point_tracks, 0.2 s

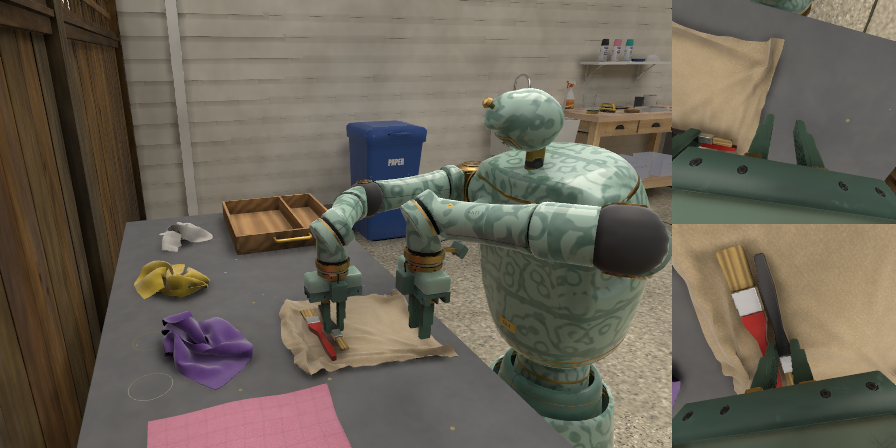R -5 213 998, 1 94 33, 95 -11 29, 17. L 151 185 859, 0 94 33, 31 31 -90, 27. Base. Camera 563, 0 -94 -33
0: (331.8, 272.2, 0.958)
1: (324.2, 325.8, 0.992)
2: (341.1, 322.7, 1.003)
10: (422.4, 264.7, 0.819)
11: (424.8, 332.2, 0.838)
12: (412.5, 318.8, 0.880)
base: (0.000, 0.000, 0.000)

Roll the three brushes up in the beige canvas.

0: (331.6, 274.9, 0.960)
1: (325.1, 328.0, 0.995)
2: (339.8, 325.3, 1.004)
10: (422.3, 264.9, 0.819)
11: (424.7, 332.3, 0.838)
12: (412.3, 319.0, 0.880)
